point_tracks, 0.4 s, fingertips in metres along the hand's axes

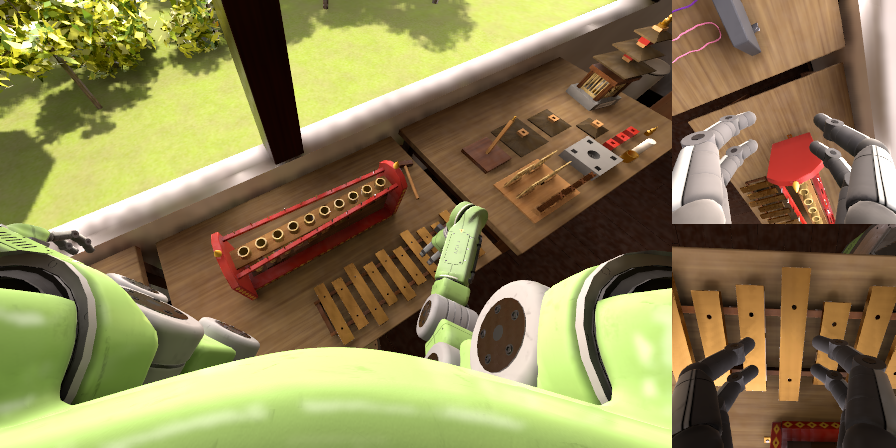R 363 102 883, 0 46 89, -83 50 -26, 63, tips 18 -40 146, 18 40 147, -18 40 146, -18 -40 147. L -599 97 553, 0 45 89, -15 -88 45, 64, tips 18 40 147, 18 -39 146, -18 -39 146, -18 40 146. Base. Head 0 63. Camera 924, 0 -45 -89
0: (447.7, 237.4, 0.777)
1: (442.5, 245.0, 0.894)
2: (425.9, 257.0, 0.873)
3 thumb: (0.018, -0.040, 0.146)
4 index: (0.018, 0.040, 0.147)
5 middle: (-0.018, 0.040, 0.146)
6 ring: (-0.018, -0.040, 0.147)
10: (10.4, 245.8, 0.446)
11: (78.9, 248.2, 0.572)
12: (66.4, 283.5, 0.534)
13 thumb: (0.018, 0.040, 0.147)
14 index: (0.018, -0.039, 0.146)
15 middle: (-0.018, -0.039, 0.146)
16 ring: (-0.018, 0.040, 0.146)
base: (0.000, 0.000, 0.000)
head: (0.000, 1.099)

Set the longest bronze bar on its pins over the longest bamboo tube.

0: (435.6, 240.7, 0.819)
1: (432.5, 247.9, 0.935)
2: (415.4, 258.3, 0.916)
10: (10.4, 245.8, 0.446)
11: (78.9, 248.2, 0.572)
12: (66.4, 283.6, 0.534)
13 thumb: (0.018, 0.041, 0.147)
14 index: (0.018, -0.040, 0.147)
15 middle: (-0.018, -0.040, 0.147)
16 ring: (-0.018, 0.040, 0.147)
base: (0.000, 0.000, -0.001)
